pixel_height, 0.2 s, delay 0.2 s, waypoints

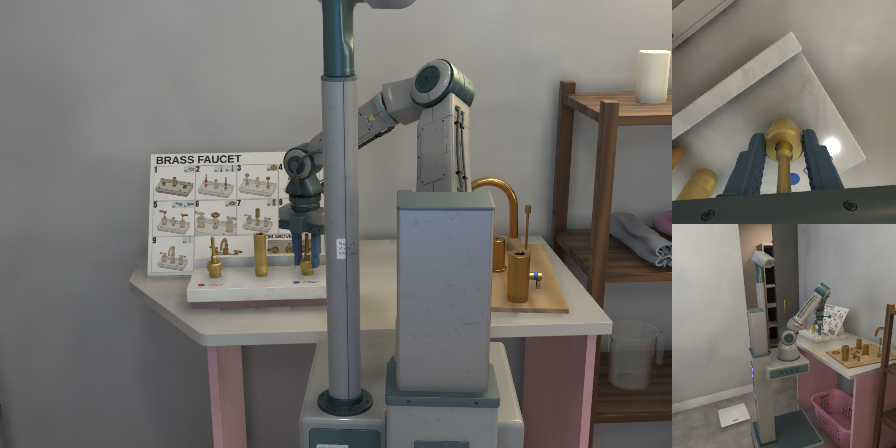R -76 625 1758, 0 100 0, 89 0 -46, 32. Base. Camera 706, -1 29 96, 100 2 0

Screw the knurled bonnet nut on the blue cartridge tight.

R306260079500552500490 B500500500
